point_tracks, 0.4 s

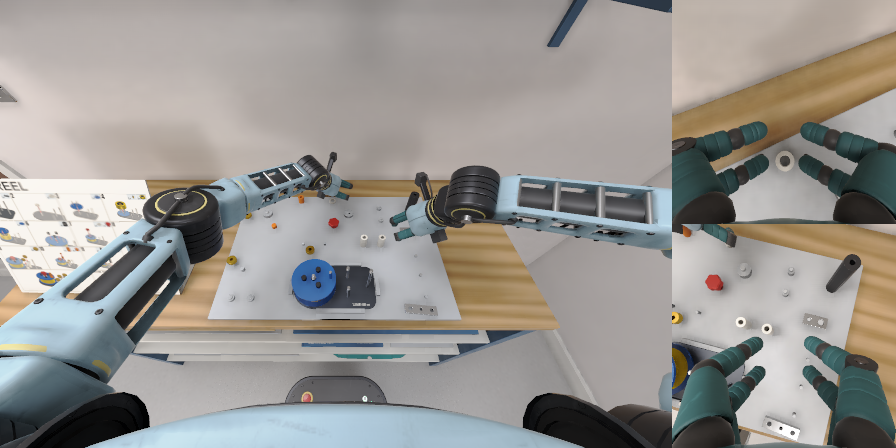R 178 10 550, -12 24 96, 97 -20 16, 42, tips 19 -29 131, 19 29 131, -19 29 131, -19 -29 131. L -3 -121 776, 27 4 96, 91 33 -26, 28, tips 19 22 109, 19 -22 109, -19 -22 109, -19 22 109. Base. Head 0 52. Camera 581, 0 -62 -78
0: (434.1, 213.3, 0.434)
1: (396.0, 229.5, 0.545)
2: (419.0, 224.5, 0.555)
3: (0.019, -0.029, 0.131)
4: (0.019, 0.029, 0.131)
5: (-0.019, 0.029, 0.131)
6: (-0.019, -0.029, 0.131)
10: (323.2, 180.7, 0.661)
11: (340.5, 190.2, 0.770)
12: (328.0, 186.2, 0.783)
13: (0.019, 0.022, 0.109)
14: (0.019, -0.022, 0.109)
15: (-0.019, -0.022, 0.109)
16: (-0.019, 0.022, 0.109)
base: (0.000, 0.000, 0.000)
head: (0.001, 0.899)

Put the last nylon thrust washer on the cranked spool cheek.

3: (0.019, -0.030, 0.131)
10: (323.0, 181.8, 0.662)
11: (340.2, 191.2, 0.772)
12: (327.7, 187.2, 0.784)
13: (0.019, 0.022, 0.110)
